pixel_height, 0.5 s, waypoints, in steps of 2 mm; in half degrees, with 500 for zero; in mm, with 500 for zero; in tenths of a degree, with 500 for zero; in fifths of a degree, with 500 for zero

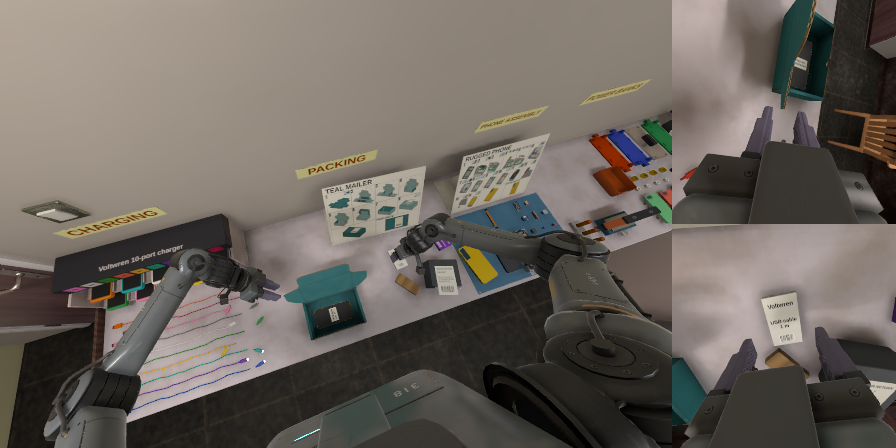R 276 913 217, 0 100 0, 93 0 38, 79. L -208 799 60, 58 79 -19, 26 -39 -88, 30. Base. Head -20 69. Camera 1849, 0 93 36, 100 0 0

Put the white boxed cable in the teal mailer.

R398258433500500500500 L274291525 B500500500
